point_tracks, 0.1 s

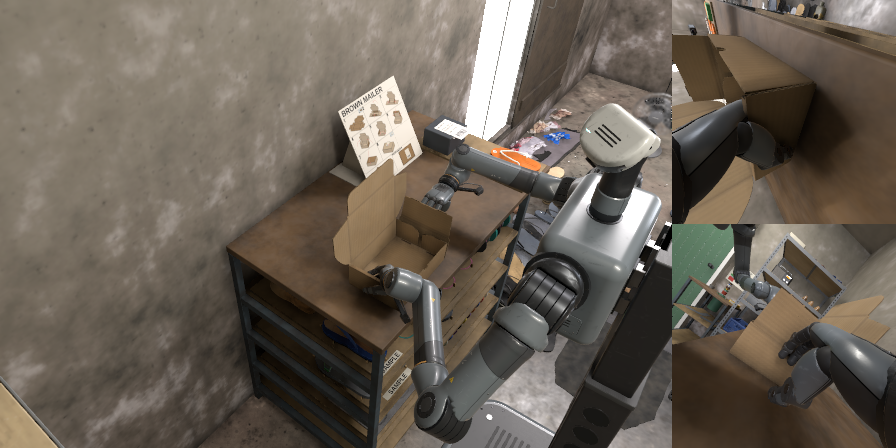R 286 4 1760, -37 92 14, -45 -5 -89, 46, tips 17 15 123, 26 78 124, 6 78 125, -15 79 121. L 90 179 1605, -70 28 65, -56 35 -75, 4, tips 17 -42 123, 25 -64 124, 6 -62 124, -14 -58 120. Base. Camera 1249, 0 -73 -68
0: (444.7, 188.0, 1.743)
1: (432.2, 224.9, 1.790)
2: (425.4, 224.0, 1.731)
3: (0.017, 0.015, 0.123)
4: (0.026, 0.078, 0.124)
5: (0.006, 0.078, 0.125)
6: (-0.015, 0.079, 0.121)
10: (401.2, 278.0, 1.527)
11: (365.3, 289.3, 1.596)
12: (369.8, 285.5, 1.614)
13: (0.017, -0.042, 0.123)
14: (0.025, -0.064, 0.124)
15: (0.006, -0.062, 0.124)
16: (-0.014, -0.058, 0.120)
base: (0.000, 0.000, 0.000)

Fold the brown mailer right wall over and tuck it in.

0: (442.2, 185.7, 1.719)
1: (430.2, 222.8, 1.770)
2: (422.8, 222.5, 1.710)
3: (0.017, 0.014, 0.124)
4: (0.026, 0.079, 0.124)
5: (0.006, 0.081, 0.125)
6: (-0.016, 0.079, 0.121)
10: (401.4, 281.8, 1.535)
11: (365.2, 291.6, 1.605)
12: (368.8, 288.4, 1.620)
13: (0.020, -0.067, 0.110)
14: (0.024, -0.051, 0.120)
15: (0.006, -0.056, 0.121)
16: (-0.014, -0.057, 0.119)
base: (0.000, 0.000, 0.001)
